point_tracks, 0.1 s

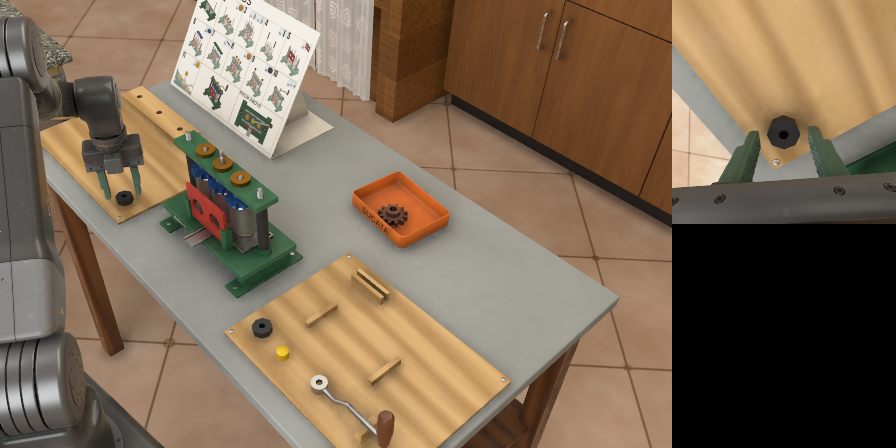R -441 -70 1475, -1 74 68, 97 -16 18, 50. Base. Camera 994, 1 -73 -68
0: (109.8, 141.9, 1.394)
1: (104.4, 191.6, 1.469)
2: (138.9, 186.6, 1.482)
base: (0.000, 0.000, 0.000)

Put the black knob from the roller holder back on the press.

0: (111.4, 148.2, 1.404)
1: (105.9, 197.1, 1.480)
2: (140.2, 192.1, 1.492)
